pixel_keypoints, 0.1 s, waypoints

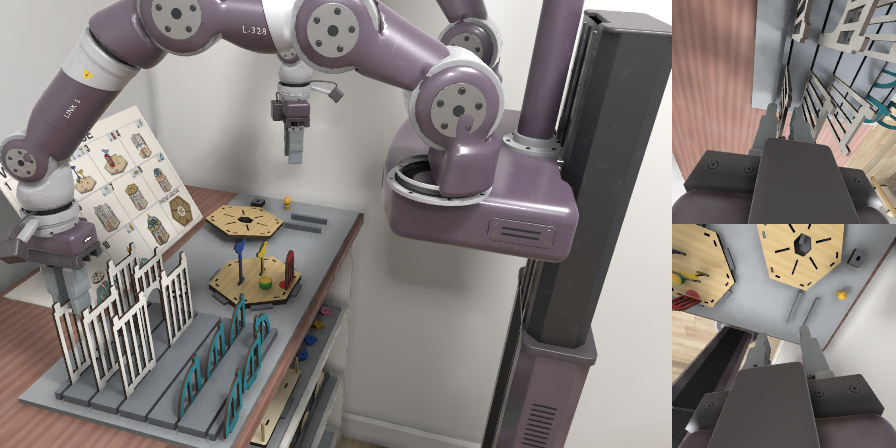R -92 -151 1187, -5 89 46, -25 -46 85, 40. L -379 110 794, -1 89 45, 96 13 -23, 20. Base. Camera 625, 4 -89 -46

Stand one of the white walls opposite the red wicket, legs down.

R457312500459402500454387500 L220509504250622504227615503 B501499500
